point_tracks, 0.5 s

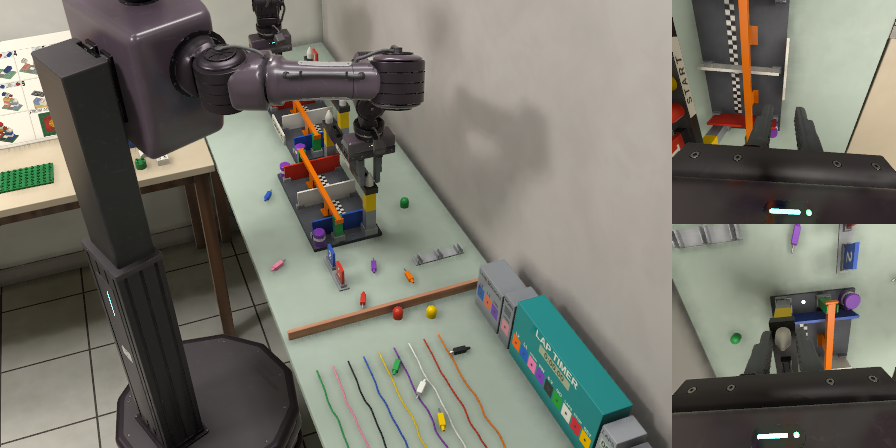R 77 -107 1700, 3 77 64, -95 22 -22, 27. L -178 -425 2058, 3 77 64, -95 22 -23, 25. Base. Camera 1963, -3 -77 -64
0: (367.9, 133.7, 1.623)
1: (377.4, 175.1, 1.705)
2: (358.5, 179.2, 1.694)
10: (268.5, 33.7, 1.981)
11: (264.4, 74.6, 2.053)
12: (279.8, 71.8, 2.063)
base: (0.000, 0.000, 0.000)

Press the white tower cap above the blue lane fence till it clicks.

0: (368.4, 121.5, 1.603)
1: (378.0, 164.0, 1.685)
2: (358.9, 168.1, 1.674)
10: (268.7, 33.8, 1.981)
11: (264.6, 74.7, 2.053)
12: (279.9, 71.9, 2.064)
